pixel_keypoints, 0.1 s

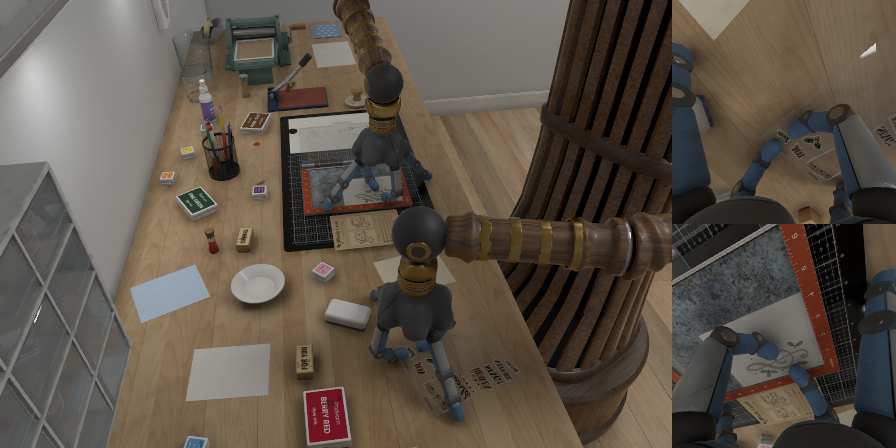R 106 -71 1318, 2 80 60, 46 53 -71, 26, tips 0 -23 163, 139 0 164, 0 23 163, -141 0 162. L 135 231 977, 5 77 64, 91 -30 29, 17, tips 0 19 162, 141 0 161, 0 -18 162, -143 0 160. Base. Camera 809, -5 -77 -64

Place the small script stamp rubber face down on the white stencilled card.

R544390500537447502548463498t500498500i502500499m500501500r501500501 L577624501580687499567695502t500496497i493500506m500506496r509500507 B500500500
